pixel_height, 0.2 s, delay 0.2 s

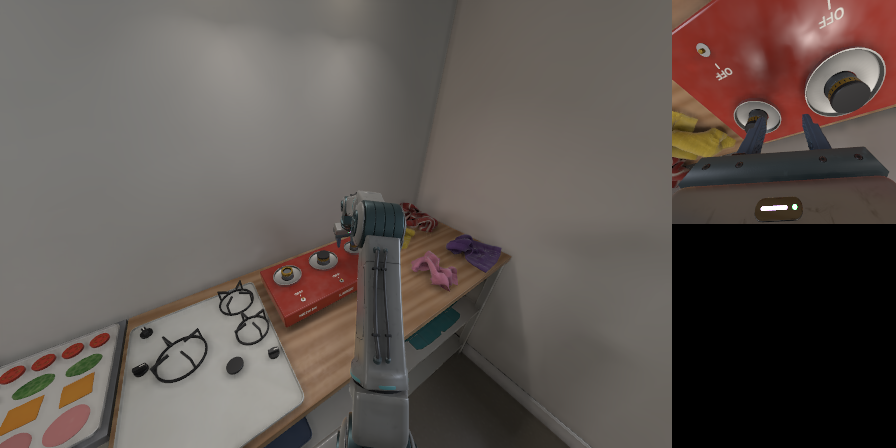R 41 569 793, -8 95 30, -97 0 -25, 52. Base. Camera 711, 0 51 86, 100 0 0

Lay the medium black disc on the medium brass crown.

R329255138493498498505 B500500500
